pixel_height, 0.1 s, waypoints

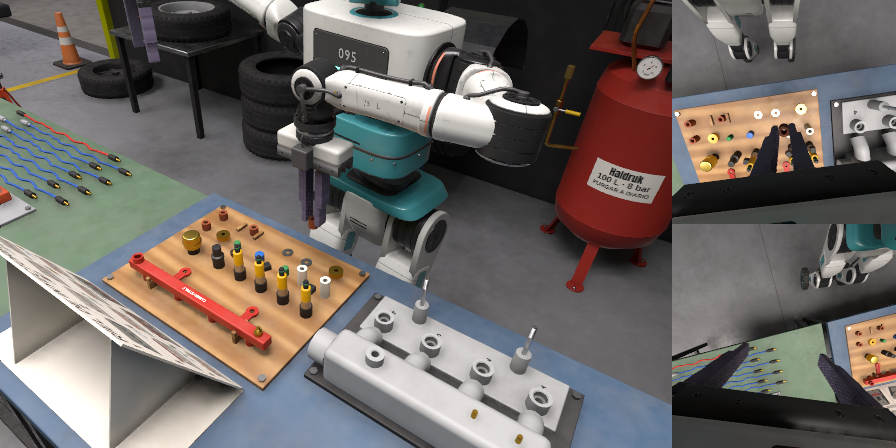R -442 343 1142, 0 100 -1, 54 -1 -84, 128. L -24 515 717, 0 100 1, 83 1 -56, 19. Base. Camera 651, 2 60 80, 100 -4 0

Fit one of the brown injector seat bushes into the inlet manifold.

R145048308501499500500 L334226139500500500482 B500500500
